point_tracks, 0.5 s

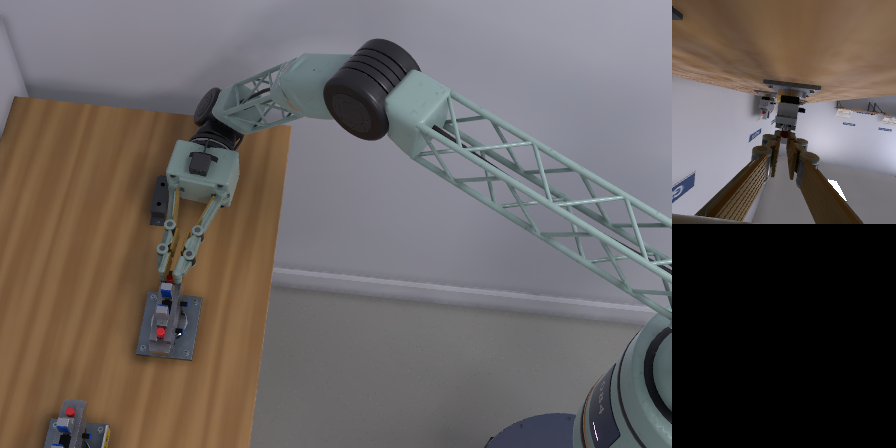R -286 75 1713, -20 84 -51, 98 20 -5, 12. Base. Camera 1645, 6 -49 -87
0: (190.6, 208.9, 1.774)
1: (162.9, 263.9, 1.714)
2: (180.6, 267.7, 1.713)
base: (0.000, 0.000, 0.000)

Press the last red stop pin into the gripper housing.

0: (190.9, 210.8, 1.780)
1: (166.6, 266.6, 1.721)
2: (177.7, 268.9, 1.720)
